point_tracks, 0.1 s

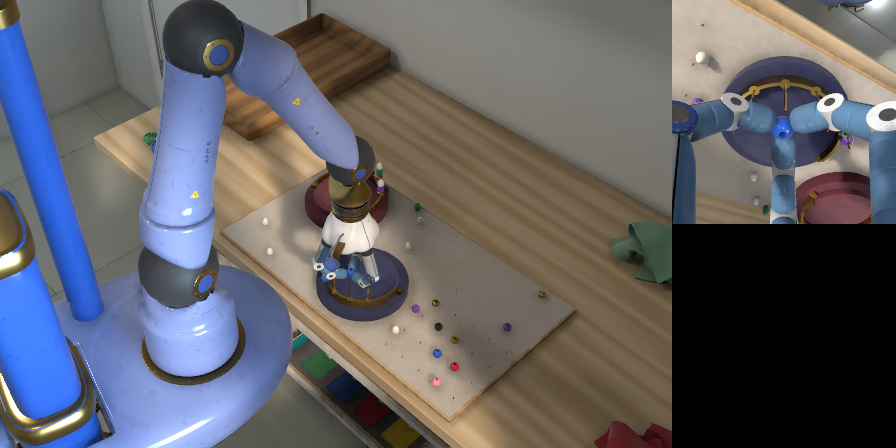R 25 87 1425, 1 73 69, -65 -52 56, 11, tips 0 -15 132, 12 7 132, -11 6 132. Base. Camera 1141, -1 -73 -68
0: (349.4, 223.2, 1.343)
1: (355.6, 279.8, 1.416)
2: (343.5, 269.6, 1.434)
3: (0.000, -0.015, 0.132)
4: (0.012, 0.007, 0.132)
5: (-0.011, 0.006, 0.132)
base: (0.000, 0.000, 0.000)

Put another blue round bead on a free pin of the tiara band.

0: (348.8, 225.0, 1.346)
1: (352.8, 279.6, 1.423)
2: (345.0, 273.0, 1.434)
3: (0.000, -0.011, 0.130)
4: (0.006, 0.002, 0.128)
5: (-0.006, 0.003, 0.128)
